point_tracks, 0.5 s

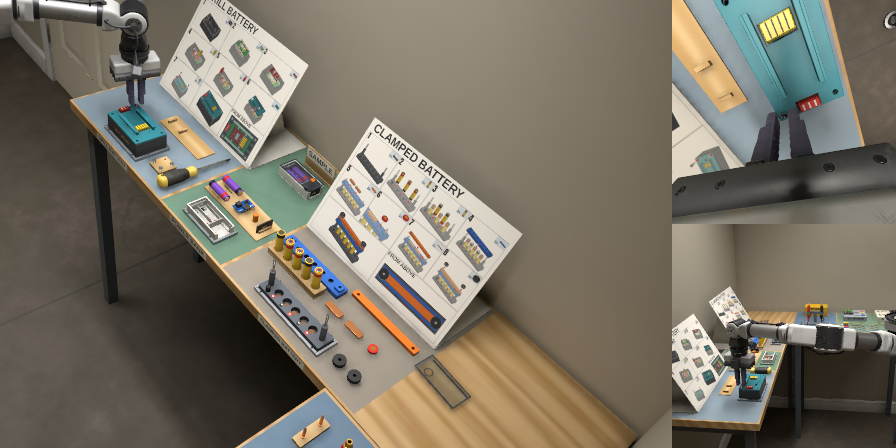R -503 -315 1703, -17 71 69, -86 23 -45, 13. Base. Camera 1111, 17 -70 -69
0: (133.8, 56.4, 1.620)
1: (141.7, 97.2, 1.710)
2: (128.8, 99.0, 1.695)
base: (0.000, 0.000, 0.000)

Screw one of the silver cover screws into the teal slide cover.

0: (134.1, 59.9, 1.627)
1: (139.1, 100.1, 1.715)
2: (132.0, 102.3, 1.703)
